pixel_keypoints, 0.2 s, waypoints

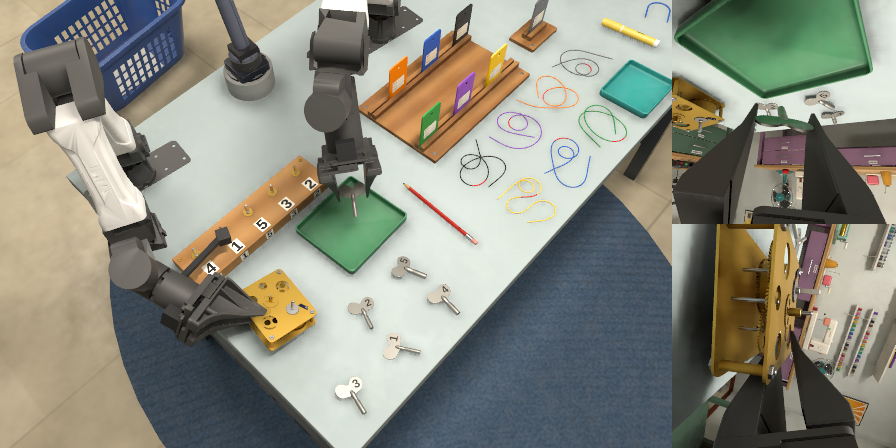R -121 136 927, 87 49 -4, 34 -66 -67, 12. L 27 -52 989, 15 90 40, 99 -16 -3, 43. Camera 898, -5 -53 -85

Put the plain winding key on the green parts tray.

R355578503418645515426624507 L504346500531448500499455500
